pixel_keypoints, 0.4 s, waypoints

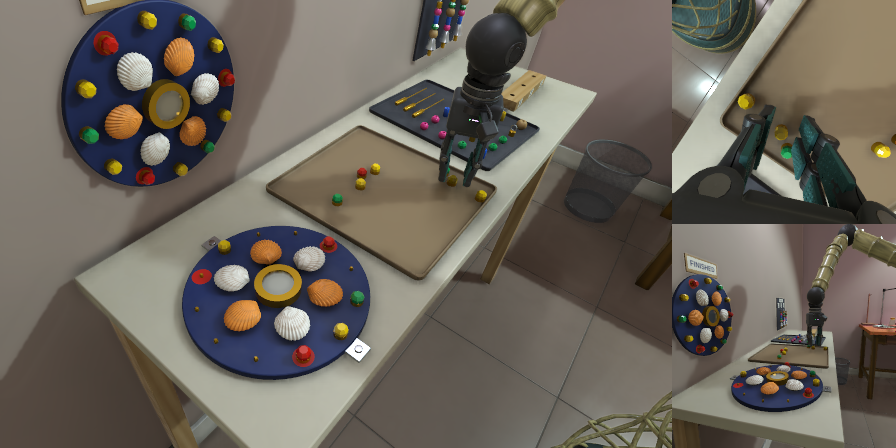R 226 -103 820, -7 73 68, -96 -22 15, 33. Base. Camera 523, 6 -73 -69

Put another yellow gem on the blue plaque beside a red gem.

R634346517628433517605426515 B500500500
